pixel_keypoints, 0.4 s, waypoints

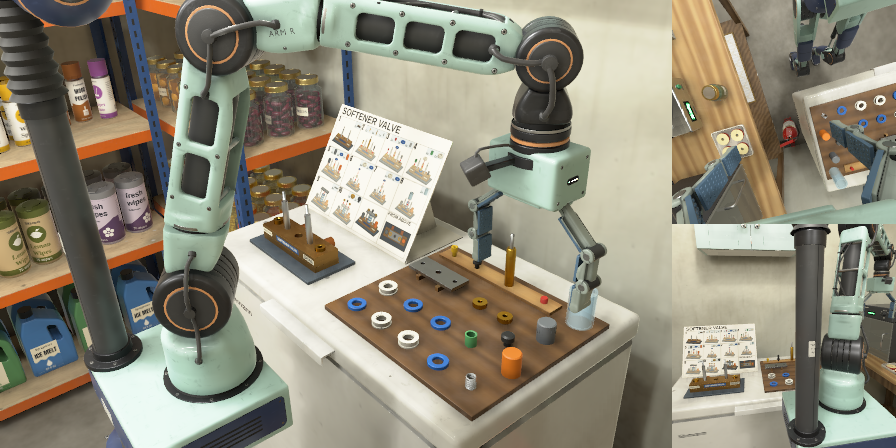R 237 71 787, 6 88 46, -57 -35 74, 138. Base. Camera 784, -7 -88 -46

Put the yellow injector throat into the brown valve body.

R696453500743626500642547500 B508484511
